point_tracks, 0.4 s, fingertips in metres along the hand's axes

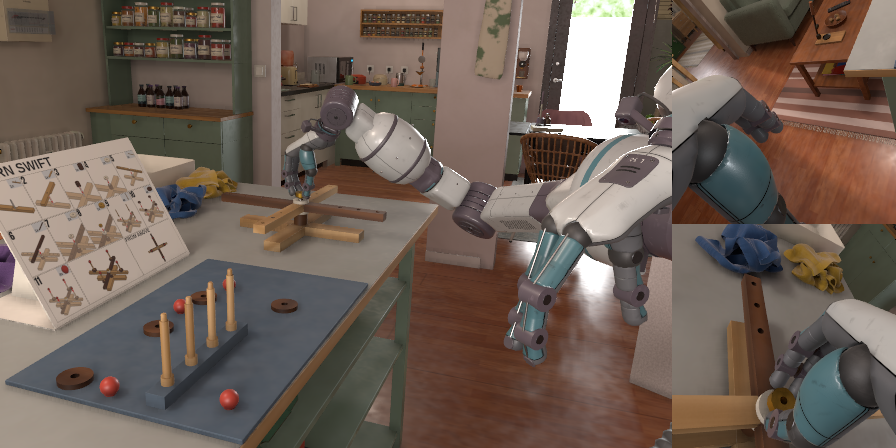R -90 -89 1575, -3 96 29, -65 -24 72, 23, tips 23 37 153, 34 80 154, 8 81 154. L 229 91 564, -3 96 28, 90 -10 43, 119, tips 21 14 152, 30 -130 154, 6 -130 154. Base. Camera 1331, 3 -96 -28
0: (301.1, 142.8, 1.540)
1: (305.4, 190.4, 1.559)
2: (295.4, 187.0, 1.590)
3 thumb: (0.023, 0.037, 0.153)
4 index: (0.034, 0.080, 0.154)
5 middle: (0.008, 0.081, 0.154)
10: (600.9, 195.7, 0.530)
11: (632.5, 308.5, 0.594)
12: (524.7, 334.5, 0.534)
13 thumb: (0.021, 0.014, 0.152)
14 index: (0.030, -0.130, 0.154)
15 middle: (0.006, -0.130, 0.154)
base: (0.000, 0.000, 0.000)

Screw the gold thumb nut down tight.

0: (301.0, 143.2, 1.542)
1: (311.0, 189.4, 1.576)
2: (289.6, 188.8, 1.575)
3 thumb: (0.022, 0.030, 0.153)
4 index: (0.034, 0.085, 0.154)
5 middle: (0.008, 0.086, 0.155)
10: (600.2, 195.8, 0.530)
11: (631.8, 308.7, 0.594)
12: (524.0, 334.6, 0.534)
base: (0.000, 0.000, 0.001)
